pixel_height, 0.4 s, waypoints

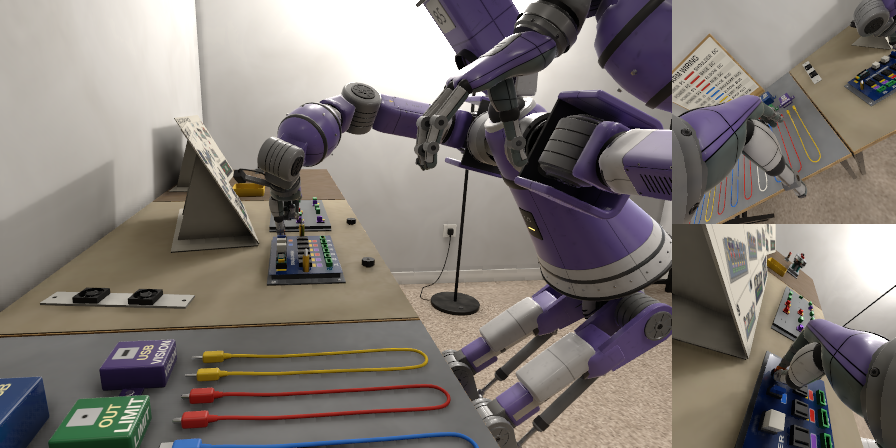R -119 281 955, -1 99 12, 0 -12 99, 0, tips 16 37 124, 17 51 124, 7 45 63, -10 43 56. L 162 58 519, 0 100 0, 99 0 11, 96, tips 15 12 123, 21 -106 124, 4 -106 125, -13 -107 122. Base. Camera 317, 0 26 96, 100 -1 0

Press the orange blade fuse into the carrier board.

R281231036501499500500t500498500i500502500m500499500r500500500 L471156260t500500500m500500500 B500500500
